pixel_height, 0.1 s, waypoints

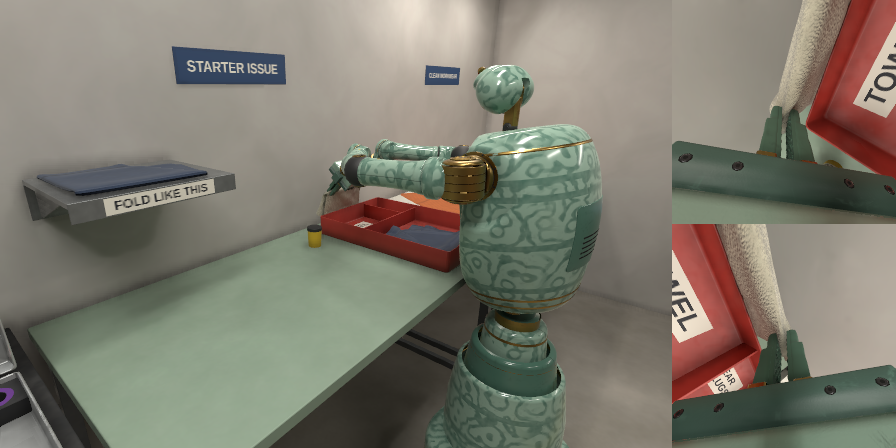R 95 385 1657, -50 74 44, -55 -67 50, 9. L -21 384 1523, -49 74 45, 56 67 -49, 7. Base. Camera 554, 0 32 95, 100 1 0

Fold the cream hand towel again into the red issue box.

R363186157503500503498 L336195157503500504497 B500500500
